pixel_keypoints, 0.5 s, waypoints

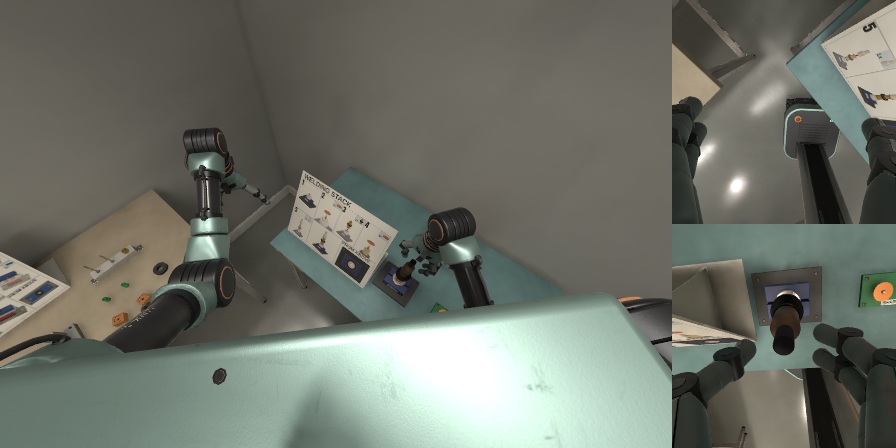R 241 113 685, -2 46 89, 75 59 -30, 47, tips 0 -32 146, 12 32 147, -12 32 147. L -300 -66 721, 0 51 86, 99 -10 6, 126, tips 0 75 145, 12 -74 147, -12 -74 147. Base. Camera 901, 0 -50 -86

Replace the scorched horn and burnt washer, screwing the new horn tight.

R584541585568557563576568575t500522495i500482497m500482497 L391430500429465500384471500 B500500500
